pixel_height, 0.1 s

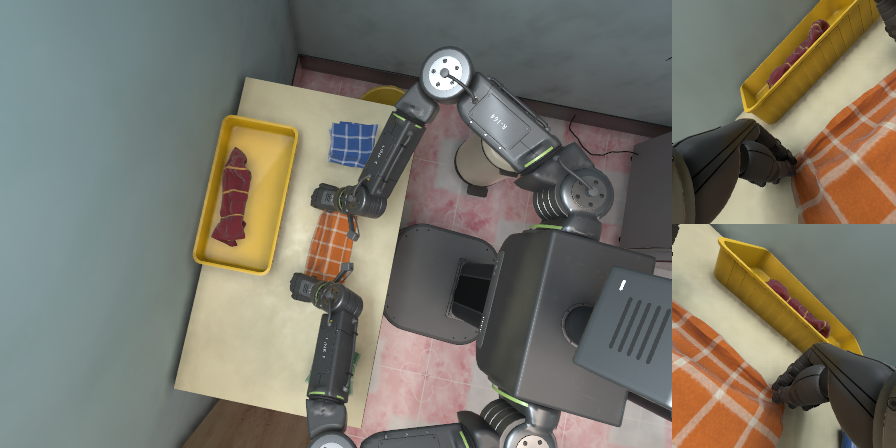R -32 981 124, 0 100 0, -97 0 26, 0, tips 11 34 106, 18 43 106, 5 43 106, -11 38 102, -23 40 91. L -78 982 -69, 0 100 0, 97 0 -26, 0, tips 12 -36 105, 19 -44 106, 6 -42 105, -10 -38 102, -23 -40 92. Base. Camera 995, 0 100 8, 100 0 0

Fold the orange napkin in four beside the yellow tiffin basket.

R324205013500500500500t506534483i498482491m500491495r500501500l500500500 L306279014500500500500t504468483i496518492m499508495r500500500l499500500 B500500500
